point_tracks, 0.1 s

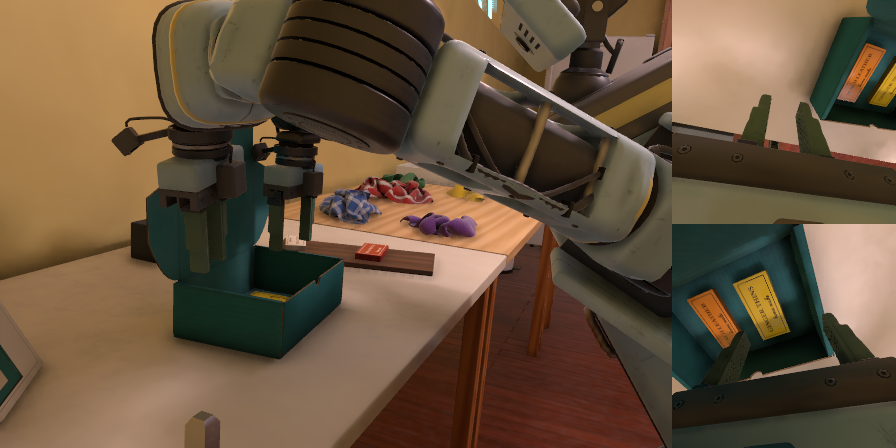R -73 23 1017, -7 98 21, 45 -15 88, 83. L -148 37 719, -1 94 33, 31 -31 90, 30. Base. Camera 1135, 6 -98 -21
0: (294.2, 164.2, 0.992)
1: (273.4, 242.7, 0.971)
2: (305.8, 231.8, 1.062)
10: (201.4, 153.0, 0.680)
11: (217.6, 247.0, 0.742)
12: (196.6, 262.3, 0.697)
base: (0.000, 0.000, 0.000)

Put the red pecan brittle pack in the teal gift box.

0: (306.8, 161.6, 1.029)
1: (282.9, 236.4, 1.012)
2: (321.0, 227.9, 1.095)
10: (201.4, 153.1, 0.680)
11: (217.6, 247.1, 0.742)
12: (196.6, 262.4, 0.697)
